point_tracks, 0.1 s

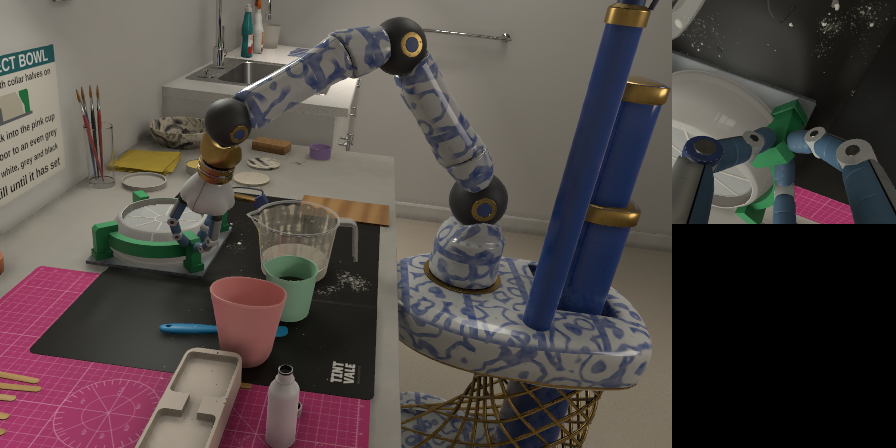R -255 31 1033, -34 76 55, -34 44 -83, 15, tips 0 -17 146, 10 6 145, -15 9 146. Base. Camera 549, 10 -91 -41
0: (209.4, 187.7, 0.968)
1: (200.0, 235.8, 1.048)
2: (189.5, 244.8, 1.019)
3: (0.000, -0.017, 0.146)
4: (0.010, 0.006, 0.145)
5: (-0.015, 0.009, 0.146)
base: (0.000, 0.000, 0.000)

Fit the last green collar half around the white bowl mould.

0: (209.4, 190.5, 0.970)
1: (200.1, 238.1, 1.050)
2: (189.3, 247.5, 1.020)
3: (0.000, -0.017, 0.145)
4: (0.012, 0.007, 0.145)
5: (-0.016, 0.009, 0.146)
